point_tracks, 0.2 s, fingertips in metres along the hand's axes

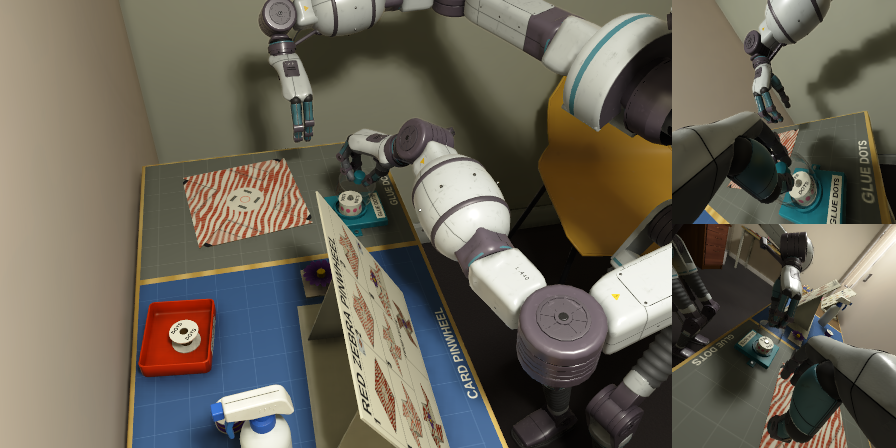R -87 -241 1497, 1 73 68, 23 67 -71, 64, tips 22 16 153, 30 101 154, 5 100 154. L 57 -107 1376, -18 57 80, 73 63 -29, 11, tips 22 -43 153, 30 -75 154, 6 -75 154. Base. Camera 986, -1 -74 -68
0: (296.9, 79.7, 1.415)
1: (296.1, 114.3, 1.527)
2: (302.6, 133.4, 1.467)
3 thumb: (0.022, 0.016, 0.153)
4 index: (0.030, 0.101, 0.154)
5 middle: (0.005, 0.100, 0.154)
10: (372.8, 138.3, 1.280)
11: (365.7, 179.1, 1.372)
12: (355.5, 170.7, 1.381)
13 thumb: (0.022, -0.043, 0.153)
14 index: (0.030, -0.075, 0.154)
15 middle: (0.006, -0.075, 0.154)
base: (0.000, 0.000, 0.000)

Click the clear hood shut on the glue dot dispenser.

0: (297.0, 79.8, 1.415)
1: (296.2, 114.3, 1.527)
2: (302.7, 133.5, 1.467)
4 index: (0.030, 0.102, 0.154)
5 middle: (0.006, 0.100, 0.154)
10: (373.1, 146.9, 1.293)
11: (364.1, 185.2, 1.387)
12: (357.6, 179.8, 1.393)
13 thumb: (0.024, -0.061, 0.147)
14 index: (0.029, -0.061, 0.150)
15 middle: (0.006, -0.069, 0.152)
